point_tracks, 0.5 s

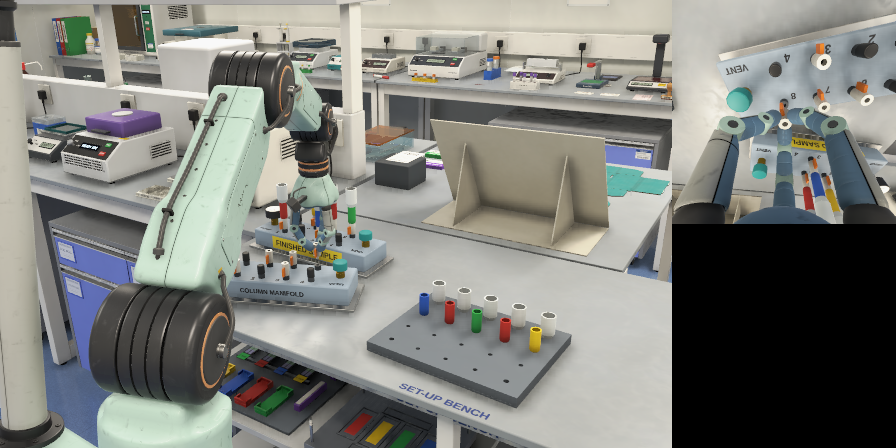R -39 39 1339, 3 93 37, -59 -28 76, 9, tips 0 -12 146, 12 6 146, -10 7 146. Base. Camera 635, -4 -93 -37
0: (313.4, 186.5, 1.294)
1: (320.0, 244.6, 1.328)
2: (311.9, 240.2, 1.350)
3: (0.000, -0.012, 0.146)
4: (0.012, 0.006, 0.146)
5: (-0.010, 0.007, 0.146)
base: (0.000, 0.000, 0.000)

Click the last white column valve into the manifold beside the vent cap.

0: (313.8, 194.4, 1.300)
1: (319.1, 251.3, 1.337)
2: (313.5, 248.2, 1.352)
3: (0.000, -0.004, 0.141)
4: (-0.002, -0.002, 0.139)
5: (0.002, 0.000, 0.139)
